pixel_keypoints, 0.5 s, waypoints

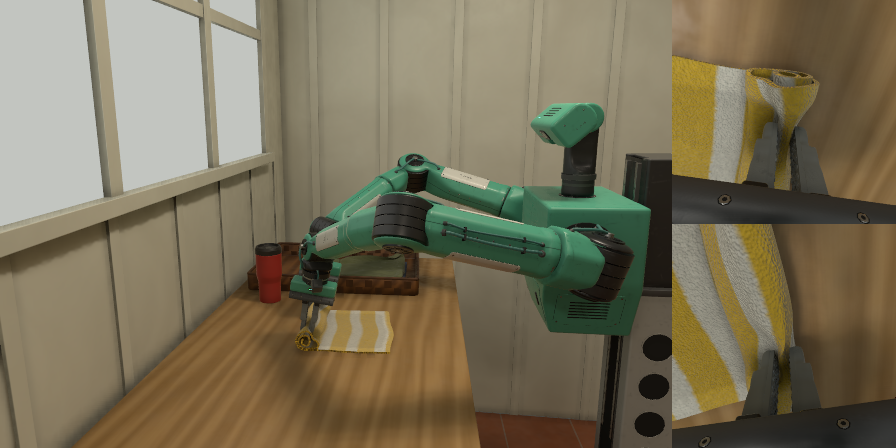R -59 221 1524, -15 96 22, -98 -18 8, 11. L -71 257 1365, -15 96 23, -98 -18 8, 12. Base. Camera 585, -1 -98 -21

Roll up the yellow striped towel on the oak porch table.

R502559497491617499483612497 L498589496477648497486653498 B500500500
